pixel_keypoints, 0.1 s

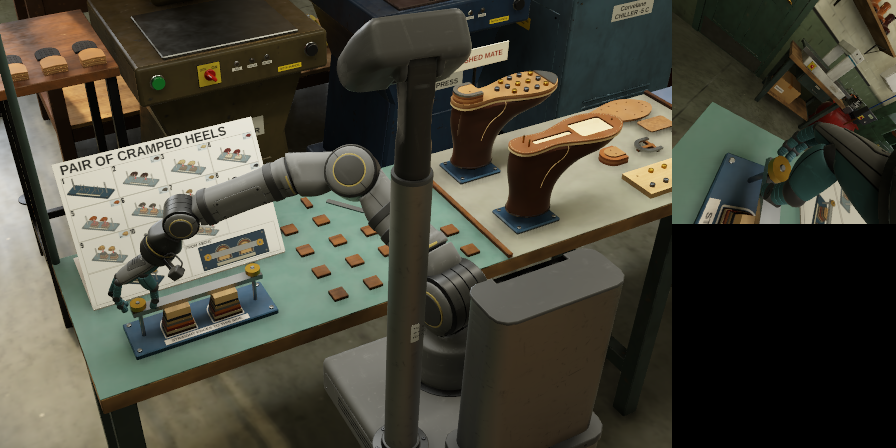R -369 151 1579, 4 80 60, -100 5 -1, 40, tips 12 13 104, 17 65 106, 3 66 105. Base. Camera 1133, -2 -81 -59

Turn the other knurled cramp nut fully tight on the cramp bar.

R292540501316609507289623494t500500500i500500500m500499500 B500500500
